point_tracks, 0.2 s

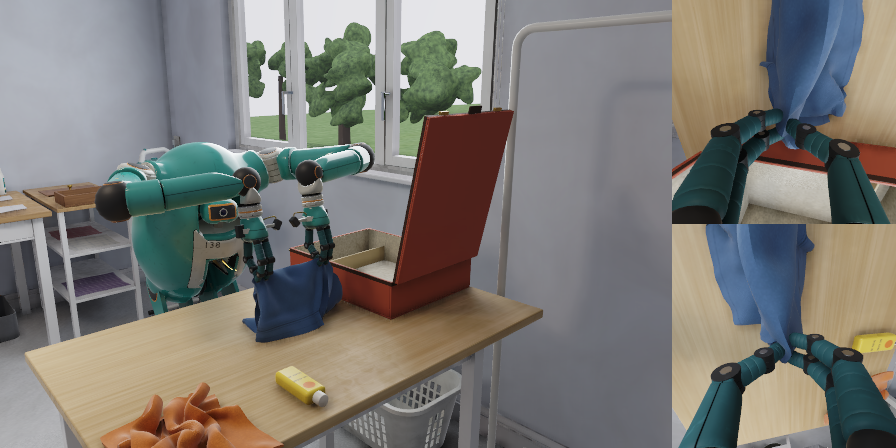R -192 127 1391, 12 99 12, 65 2 -76, 1, tips 0 -7 144, 12 13 145, -12 10 146. L -42 96 1508, 13 98 12, -65 -1 76, 0, tips 0 9 144, 12 -9 146, -12 -6 147. Base. Camera 624, -1 -97 -25
0: (251.5, 226.7, 1.376)
1: (255.7, 273.8, 1.399)
2: (260.3, 274.5, 1.383)
3: (0.000, -0.007, 0.144)
4: (0.012, 0.013, 0.145)
5: (-0.012, 0.010, 0.146)
10: (313.6, 214.8, 1.494)
11: (317.1, 258.4, 1.516)
12: (321.8, 258.8, 1.500)
13: (0.000, 0.009, 0.144)
14: (0.012, -0.009, 0.146)
15: (-0.012, -0.006, 0.147)
base: (0.000, 0.000, 0.000)

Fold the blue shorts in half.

0: (256.0, 235.6, 1.367)
1: (260.3, 282.8, 1.390)
2: (264.8, 283.6, 1.374)
3: (0.000, 0.016, 0.130)
4: (0.012, -0.004, 0.137)
5: (-0.012, -0.010, 0.136)
10: (318.2, 222.9, 1.485)
11: (321.7, 266.7, 1.507)
12: (326.4, 267.2, 1.492)
13: (0.000, -0.016, 0.129)
14: (0.012, 0.011, 0.135)
15: (-0.012, 0.016, 0.135)
